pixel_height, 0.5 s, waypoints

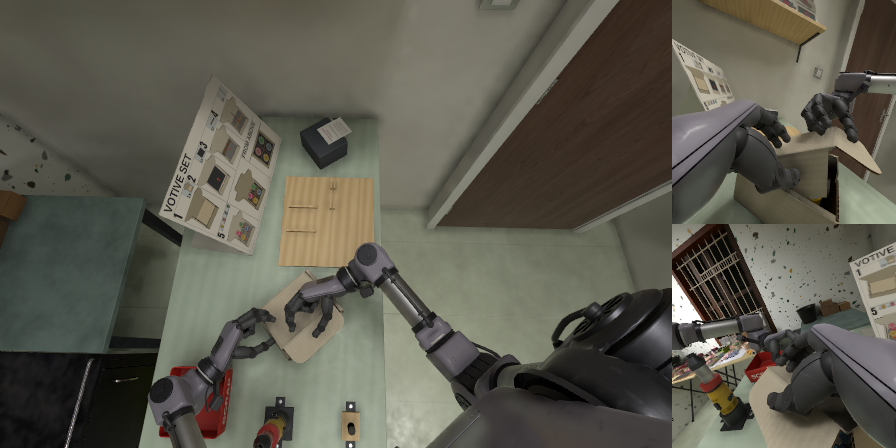R -72 779 44, -31 46 -83, -95 -18 26, 40, tips 15 19 125, 23 75 125, 5 74 125, -11 40 66, -27 38 59. L -162 822 41, 82 50 26, 4 41 -91, 40, tips 15 -19 124, 23 -74 126, 5 -75 125, -11 -40 66, -27 -38 60. Base. Camera 930, 0 93 36, 100 0 0

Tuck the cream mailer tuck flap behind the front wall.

R304328150503500503501t499500500i500500500m500500500r500500500l500500500 L257320106496496513501t500500500i500500500m500500500r500500500l500500500 B500500500
